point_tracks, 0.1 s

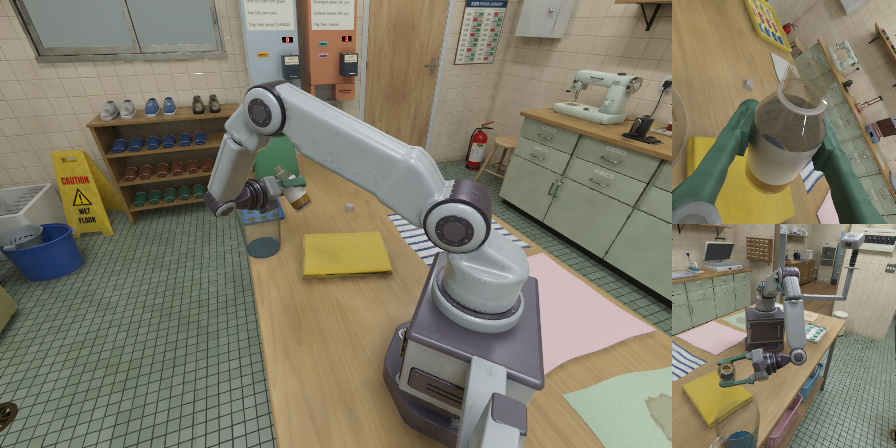R -111 -95 779, 53 -24 81, 75 -32 -58, 44. Camera 566, 0 -83 -55
0: (255.9, 193.0, 0.681)
1: (282.9, 190.2, 0.797)
2: (299.6, 180.5, 0.760)

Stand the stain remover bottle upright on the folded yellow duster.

0: (268.6, 194.5, 0.681)
1: (294.4, 190.5, 0.795)
2: (310.2, 185.4, 0.764)
